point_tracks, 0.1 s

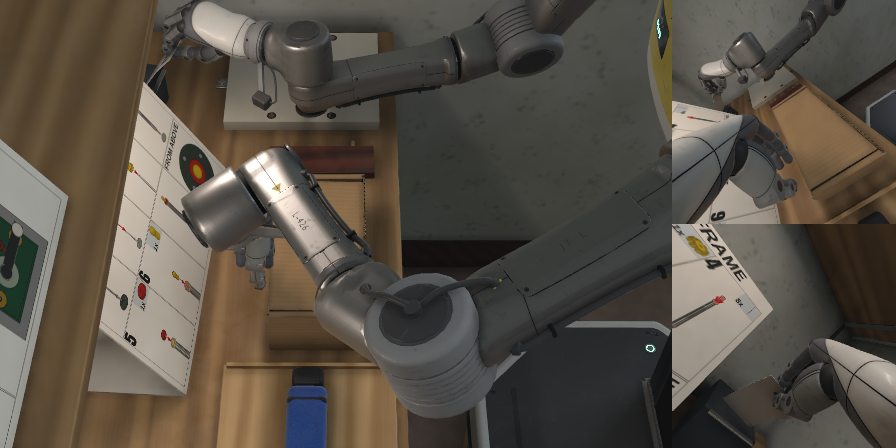R -251 -274 1647, -61 12 78, -69 -56 -46, 0, tips 17 43 134, 25 57 135, 6 56 135, -11 52 130. L -101 61 1411, 6 73 68, 0 68 -73, 21, tips 16 -32 134, 25 -69 135, 6 -69 135, -12 -70 131. Base. Camera 1993, -1 -63 -77
0: (213.9, 26.6, 1.553)
1: (178.7, 50.9, 1.652)
2: (168.9, 42.8, 1.643)
3: (0.017, 0.043, 0.134)
4: (0.025, 0.057, 0.135)
5: (0.006, 0.056, 0.135)
6: (-0.011, 0.052, 0.130)
10: (249.5, 201.5, 1.329)
11: (258.6, 279.8, 1.395)
12: (260.3, 257.6, 1.426)
13: (0.016, -0.032, 0.134)
14: (0.025, -0.069, 0.135)
15: (0.006, -0.069, 0.135)
16: (-0.012, -0.070, 0.131)
base: (0.000, 0.000, 0.000)

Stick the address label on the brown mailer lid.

0: (236.5, 28.9, 1.545)
1: (198.2, 54.1, 1.642)
2: (188.4, 46.1, 1.633)
3: (0.014, 0.048, 0.132)
4: (0.024, 0.053, 0.134)
5: (0.006, 0.053, 0.134)
10: (250.2, 199.8, 1.331)
11: (259.1, 277.9, 1.397)
12: (261.1, 256.0, 1.427)
13: (0.015, -0.032, 0.134)
15: (0.007, -0.069, 0.134)
16: (-0.012, -0.070, 0.132)
